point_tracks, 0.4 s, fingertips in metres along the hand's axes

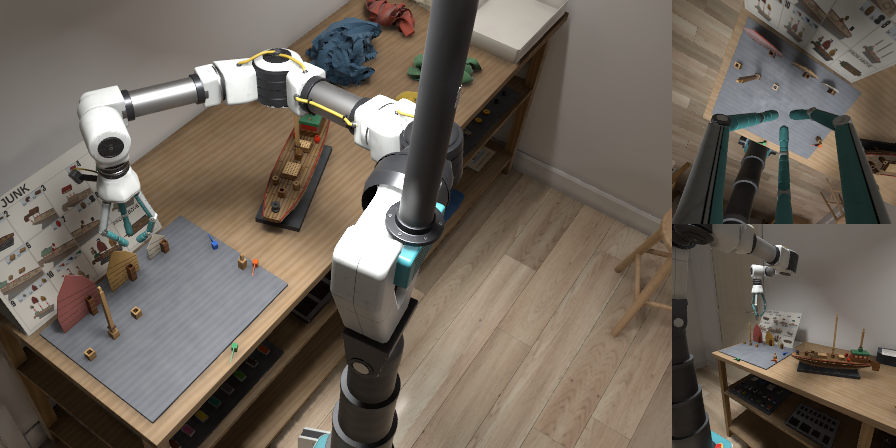R -431 27 1610, -4 65 76, 59 -60 54, 20, tips 0 -17 199, 14 8 199, -14 8 200. Base. Camera 1524, 5 -65 -76
0: (120.6, 197.3, 1.519)
1: (123.2, 241.5, 1.599)
2: (137.2, 230.0, 1.621)
3 thumb: (0.000, -0.017, 0.199)
4 index: (0.014, 0.008, 0.199)
5 middle: (-0.014, 0.008, 0.200)
base: (0.000, 0.000, 0.000)

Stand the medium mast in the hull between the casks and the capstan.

0: (85.3, 238.0, 1.492)
1: (89.5, 281.2, 1.572)
2: (104.0, 268.7, 1.594)
4 index: (0.015, 0.008, 0.199)
